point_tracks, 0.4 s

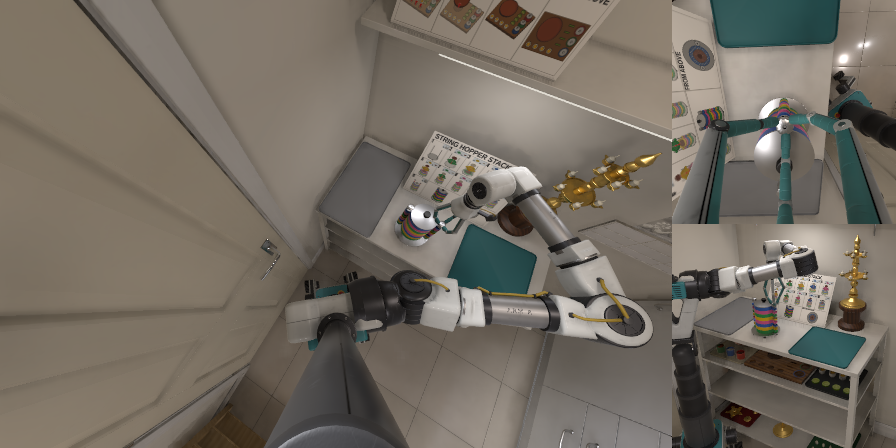R 418 -2 875, 1 34 94, -88 44 -15, 20, tips 0 -16 198, 16 6 199, -12 11 199. Base. Camera 1024, -1 -33 -94
0: (457.6, 210.6, 0.762)
1: (446.1, 220.3, 0.878)
2: (437.9, 224.8, 0.872)
3: (0.000, -0.016, 0.198)
4: (0.016, 0.006, 0.199)
5: (-0.012, 0.011, 0.199)
base: (0.000, 0.000, 0.000)

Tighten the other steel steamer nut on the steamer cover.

0: (457.6, 210.6, 0.762)
1: (444.7, 221.6, 0.876)
2: (439.0, 223.2, 0.874)
3: (0.000, 0.001, 0.192)
4: (-0.014, -0.002, 0.186)
5: (0.011, -0.010, 0.187)
